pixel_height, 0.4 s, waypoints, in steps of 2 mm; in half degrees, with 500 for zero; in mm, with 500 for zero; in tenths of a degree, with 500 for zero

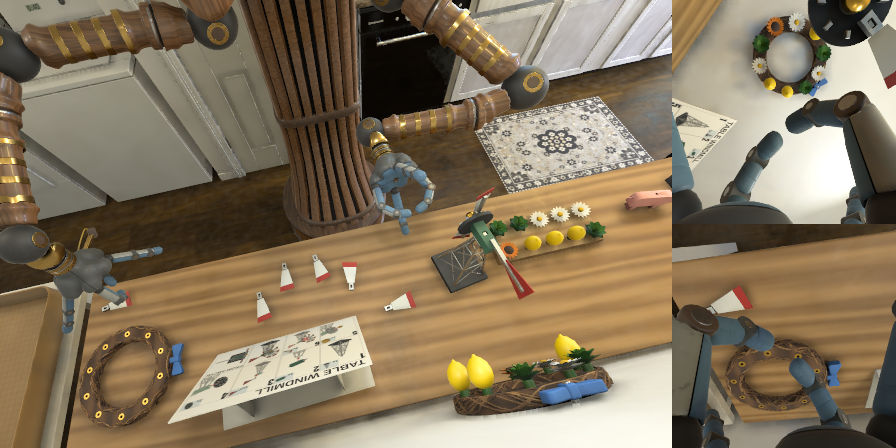R -695 813 242, 3 100 -7, 76 -6 -64, 30, tips 0 -28 163, 146 0 158, 0 22 163, -144 0 159. L 136 682 376, 35 5 -94, 94 -2 34, 13, tips 0 16 163, 146 0 157, 0 -16 163, -146 0 158. Base. Camera 1754, -8 88 46, 100 9 0

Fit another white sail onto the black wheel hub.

R082299456508504503492t500506500i500500499m500498501r498500498 L414213536500500500499t500499500i500500500m500500500r500500501 B500500500
